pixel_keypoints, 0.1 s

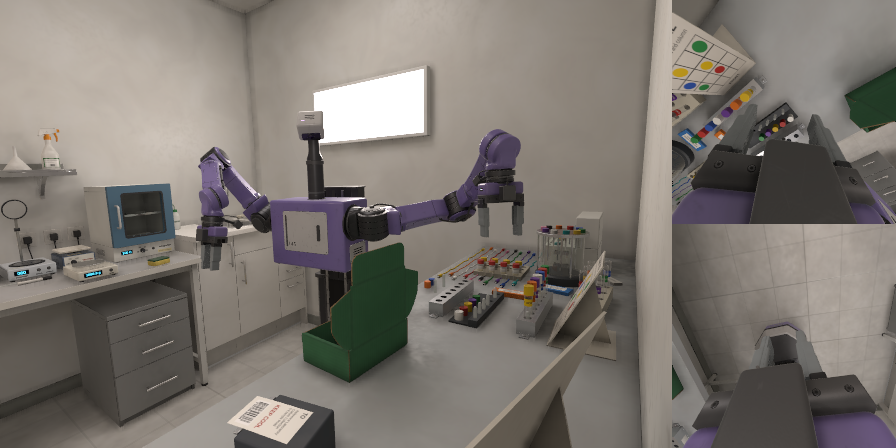R -391 129 1137, -6 100 1, -81 -5 59, 34. L 417 18 924, 5 100 7, -100 5 -4, 74. Base. Camera 1262, -4 -99 -14

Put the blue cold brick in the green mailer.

R376503501380562501369559501 L661437502645510501681507501 B455498566
